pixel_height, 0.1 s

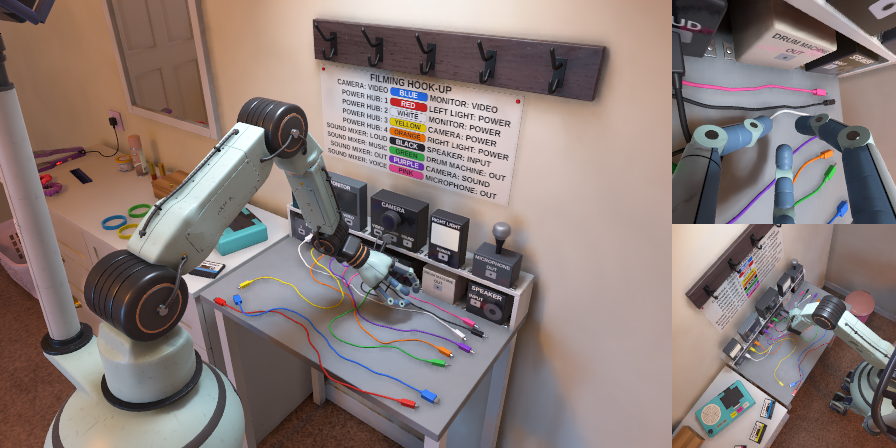R 150 804 1008, 75 66 -8, 23 -36 -90, 27, tips 0 -21 147, 18 10 147, -18 11 147. Base. Camera 863, -2 51 86, 100 4 0

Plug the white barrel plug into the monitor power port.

R422302056500514504501t500500499i499500500m500500500 B500500500
